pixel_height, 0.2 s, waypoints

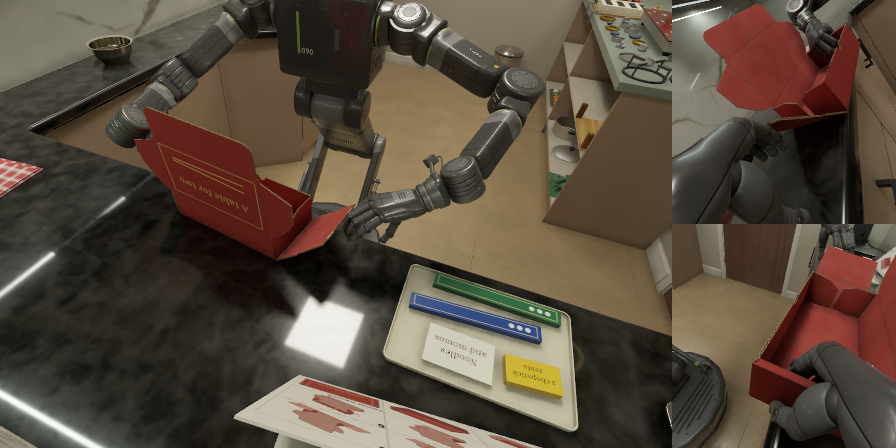R -298 598 740, 18 92 35, 89 0 -45, 7, tips 17 37 123, 21 57 125, 4 62 123, -12 59 120, -28 89 109. L 91 561 539, -38 92 -11, 92 38 8, 71, tips 15 -4 124, 21 -90 126, 4 -90 125, -12 -91 122, -28 -93 108. Base. Camera 621, 3 71 71, 100 -4 0

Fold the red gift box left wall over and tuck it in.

R210182017502500500493t499508497i499489496m500500500r499505502l500501499 L358219089500507494499t500500500i500500500m500500500r500500500l500500500 B500500500
